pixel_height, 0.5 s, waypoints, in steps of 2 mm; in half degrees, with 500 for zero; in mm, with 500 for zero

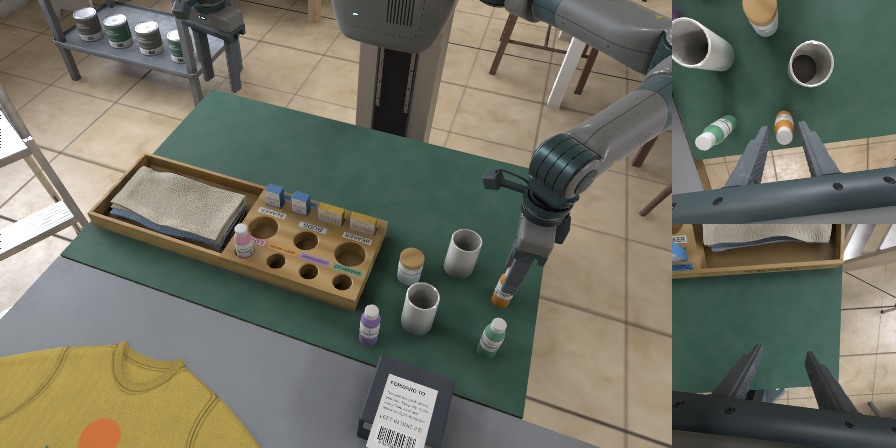R -236 651 975, 0 100 0, -84 0 54, 66. L 321 735 522, 0 100 0, 34 0 94, 45. Camera 1579, 1 76 65, 100 -2 0

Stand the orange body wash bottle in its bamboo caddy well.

R221079464 L506285405
